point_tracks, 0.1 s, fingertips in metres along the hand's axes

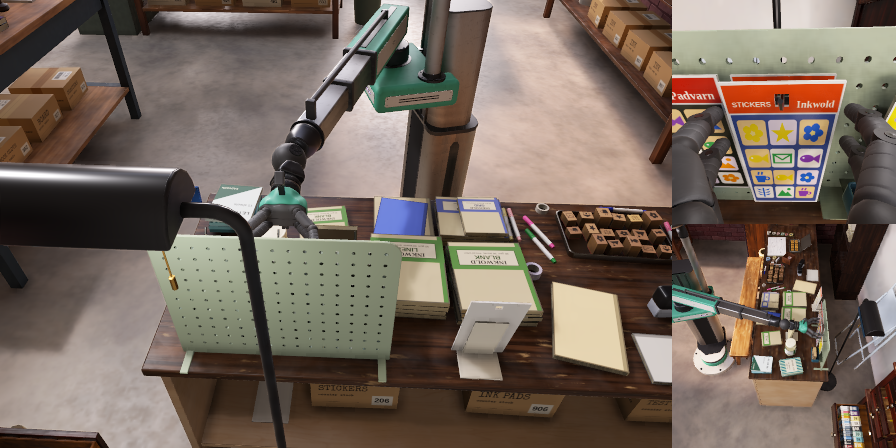R -104 60 894, -2 79 -61, -100 -2 1, 119, tips 18 -67 147, 18 67 147, -18 68 146, -18 -67 147. Camera 888, 0 -75 -67
0: (283.0, 205.3, 0.967)
1: (315.7, 256.9, 0.893)
2: (239.2, 255.5, 0.895)
3 thumb: (0.018, -0.067, 0.147)
4 index: (0.018, 0.067, 0.147)
5 middle: (-0.018, 0.068, 0.146)
6 ring: (-0.018, -0.067, 0.147)

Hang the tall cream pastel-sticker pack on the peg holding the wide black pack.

0: (283.6, 202.8, 0.973)
1: (316.0, 253.8, 0.899)
2: (240.2, 252.5, 0.900)
